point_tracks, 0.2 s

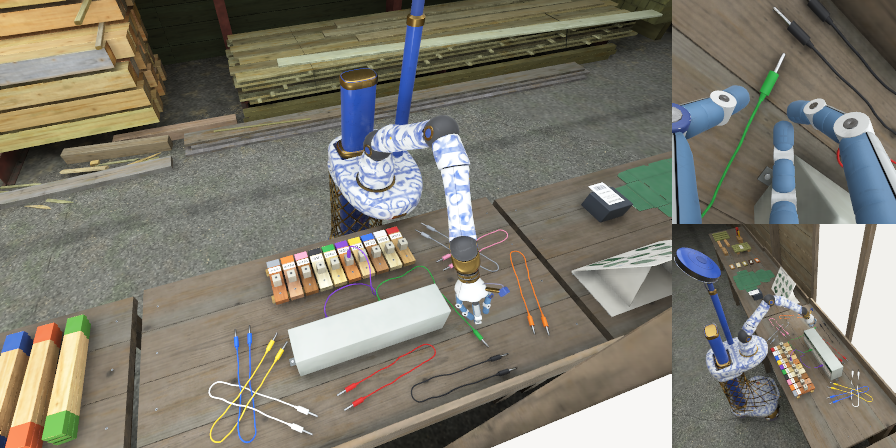R 422 280 1036, 29 86 42, -87 42 -26, 26, tips 0 -40 146, 10 6 147, -10 5 147. Base. Camera 1092, -3 -64 -77
0: (469.2, 284.4, 0.986)
1: (480.1, 311.8, 1.042)
2: (468.6, 319.4, 1.030)
3: (0.000, -0.040, 0.146)
4: (0.010, 0.006, 0.147)
5: (-0.010, 0.005, 0.147)
base: (0.000, 0.000, 0.000)

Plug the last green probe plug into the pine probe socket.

0: (467.4, 291.3, 1.015)
1: (478.6, 317.8, 1.070)
2: (467.1, 325.3, 1.058)
5: (-0.010, 0.006, 0.147)
